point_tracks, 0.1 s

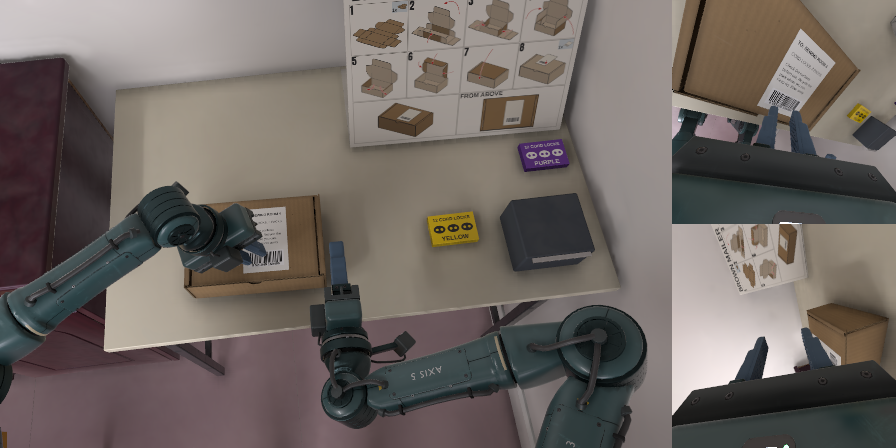R 2 54 805, -8 -82 57, 1 57 82, 48. L -135 47 861, 36 27 89, 85 -50 -19, 18. Base. Camera 1709, -1 -38 -92
0: (343.5, 334.3, 0.737)
1: (335.8, 247.1, 0.777)
2: (336.3, 270.5, 0.833)
10: (208.2, 233.6, 0.754)
11: (260.5, 246.6, 0.858)
12: (241.1, 258.3, 0.865)
base: (0.000, 0.000, 0.000)

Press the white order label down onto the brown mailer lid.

0: (348.6, 334.4, 0.733)
1: (340.6, 245.3, 0.770)
2: (340.9, 271.6, 0.832)
10: (175.9, 229.2, 0.736)
11: (237.0, 240.8, 0.840)
12: (206.6, 258.8, 0.849)
